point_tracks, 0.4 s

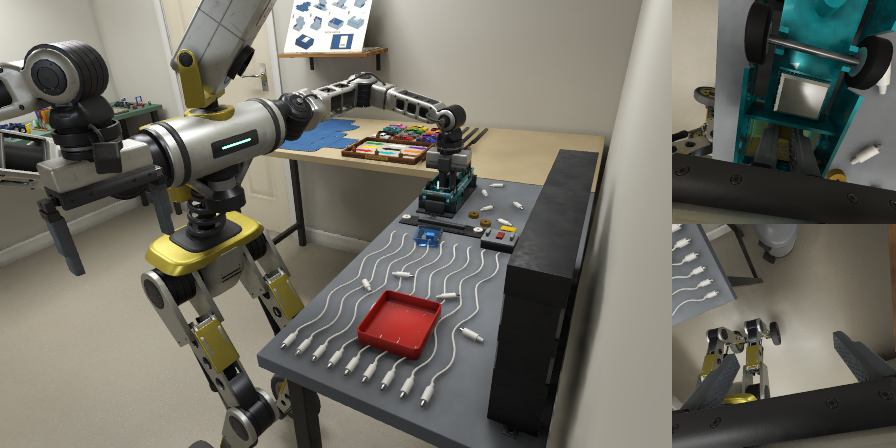R -272 25 553, 7 89 45, -63 39 -68, 110. L 312 -89 1211, 7 89 45, 86 18 -48, 13. Base. Camera 510, -7 -89 -45
0: (93.4, 152.0, 0.499)
1: (168.2, 222.8, 0.597)
2: (70.1, 265.2, 0.509)
10: (448.1, 150.1, 1.157)
11: (451.7, 192.3, 1.203)
12: (440.2, 190.6, 1.219)
base: (0.000, 0.000, 0.000)

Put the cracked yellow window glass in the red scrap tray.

0: (93.3, 152.0, 0.499)
1: (168.0, 222.8, 0.597)
2: (70.0, 265.1, 0.509)
10: (448.3, 146.5, 1.153)
11: (451.2, 188.9, 1.200)
12: (441.1, 187.4, 1.214)
